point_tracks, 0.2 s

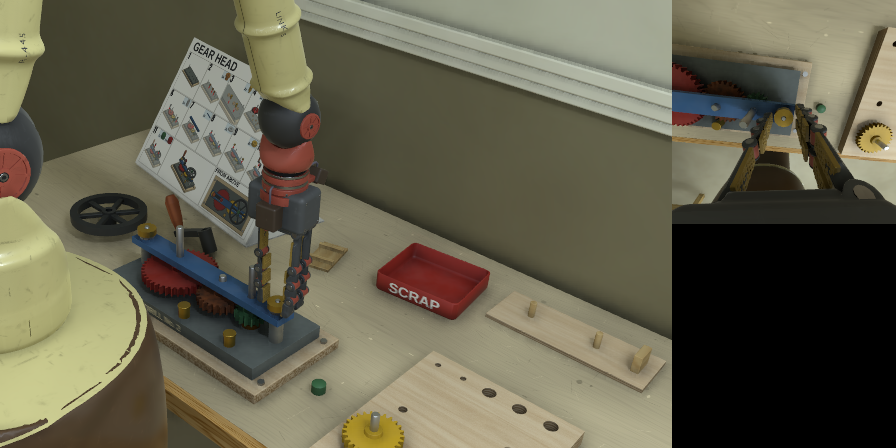R -84 102 1245, -8 87 48, 86 31 -41, 38. Base. Camera 823, 8 -87 -48
0: (281.9, 220.9, 1.188)
1: (261.2, 285.9, 1.257)
2: (294.0, 299.3, 1.233)
base: (0.000, 0.000, 0.000)

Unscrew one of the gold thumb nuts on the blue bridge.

0: (281.7, 221.5, 1.187)
1: (264.3, 289.4, 1.250)
2: (290.8, 296.2, 1.241)
